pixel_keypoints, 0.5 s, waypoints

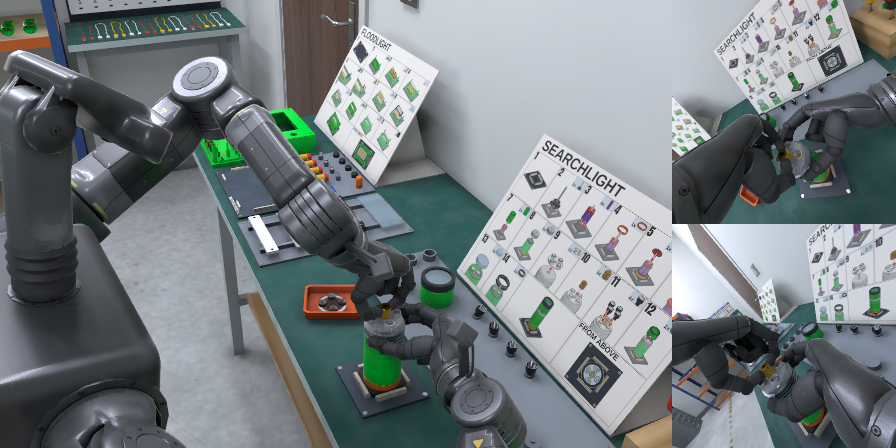R 74 153 929, -81 -6 59, 55 -44 71, 51, tips 16 15 125, 25 81 125, 6 80 125, -10 43 56, -22 41 51. L 67 128 924, 0 85 53, -79 32 -52, 4, tips 18 -33 106, 19 -59 107, 6 -45 63, -10 -42 56, -22 -42 51. Base. Camera 1533, 0 -85 -53

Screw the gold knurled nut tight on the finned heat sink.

R627682504541678509561645498t498550480i497472494m500476492r500500500l500500500 L550529500540631509553636490t501494497i501507497m500500500r500498499l501501500 B500500500
